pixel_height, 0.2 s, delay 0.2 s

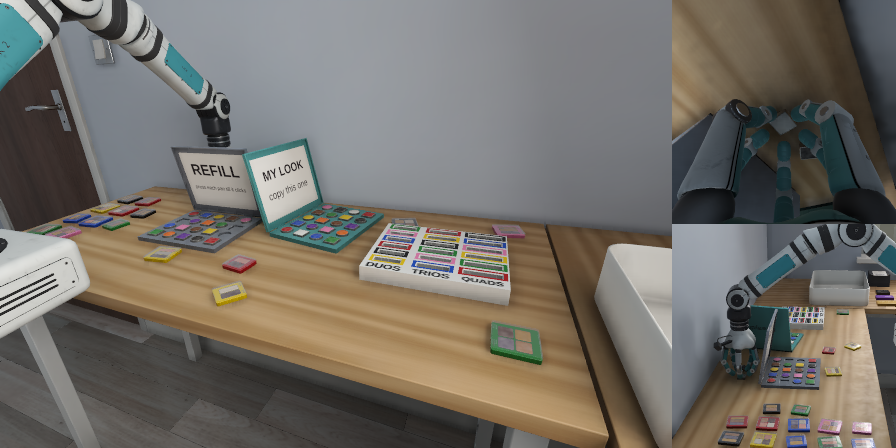R -325 306 965, 0 100 1, 94 0 -33, 39, tips 0 -28 147, 26 -9 147, 16 23 147, -16 22 147, -26 -9 147. Base. Camera 333, -2 38 92, 100 4 0

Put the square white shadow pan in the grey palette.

R229201013500500500486t500508500i494502500m496494500r504494500l507502500 B500500500
